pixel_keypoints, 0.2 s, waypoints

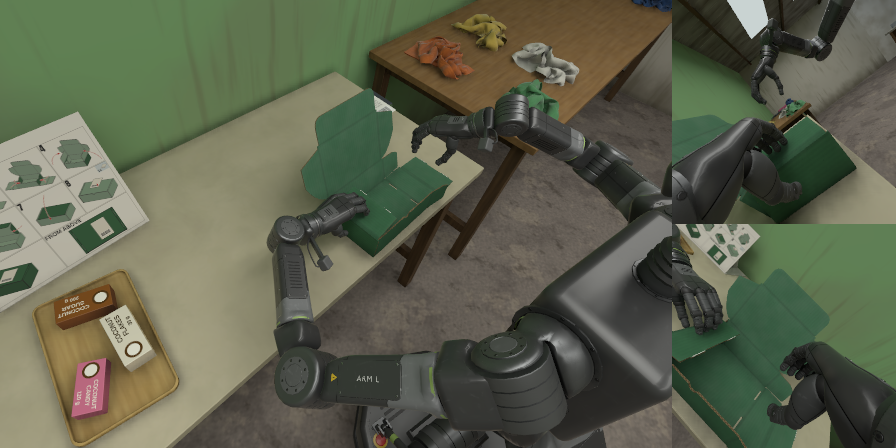R 237 -180 1009, -26 52 82, -85 -53 7, 53, tips 15 13 124, 21 80 125, 4 80 125, -13 81 122, -28 83 109. L 47 -5 1001, 40 18 90, -66 73 15, 57, tips 15 -10 125, 21 -84 125, 4 -79 124, -13 -84 121, -27 -86 109. Base. Camera 1644, 10 -60 -79

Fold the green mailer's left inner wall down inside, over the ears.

R610314498599378499573354499t500500500i500500500m500500500r500500500l500500500 L499484508508513505524487509t500500500i500500500m500510499r500500500l500500500 B500500500
